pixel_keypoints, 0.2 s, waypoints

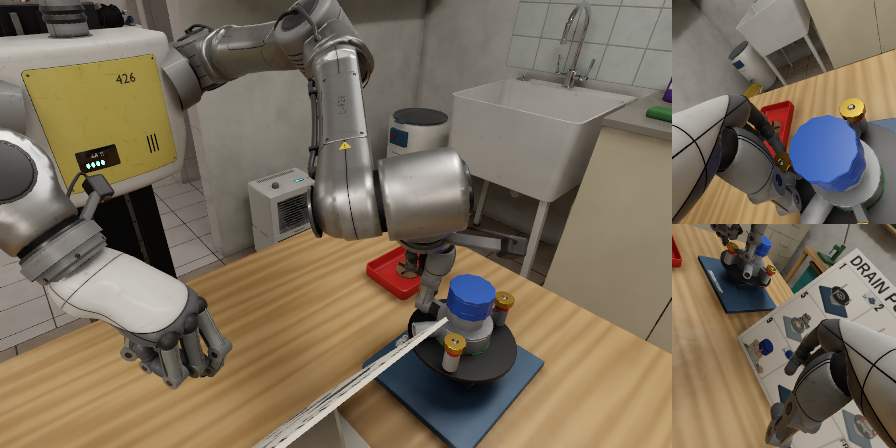R -164 149 411, 0 85 53, 97 14 -22, 23, tips 15 24 122, 17 78 124, 7 47 80, -11 44 71. L 129 94 547, -1 85 53, -32 50 -80, 12, tips 16 -31 122, 18 -71 124, 7 -47 80, -11 -44 71. Base. Camera 477, 0 -85 -53

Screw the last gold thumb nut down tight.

R316578498328704498360716500t500500500i500500500m500500500r500500499 L603488500590604509592591491t502483495i504517492m500500496r500500497 B500500500
